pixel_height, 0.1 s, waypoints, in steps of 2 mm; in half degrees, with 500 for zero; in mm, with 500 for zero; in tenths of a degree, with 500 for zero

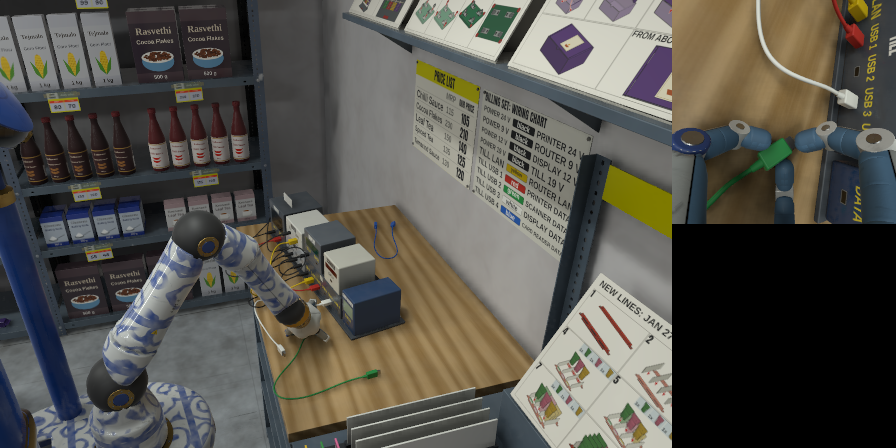R -79 927 1167, 17 73 66, 93 -34 15, 26, tips 0 -21 133, 17 10 132, -18 11 133. Base. Camera 1790, -1 46 89, 100 2 0

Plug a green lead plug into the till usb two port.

R312326431500501501501t500501500i501501501m500500500 B500500500
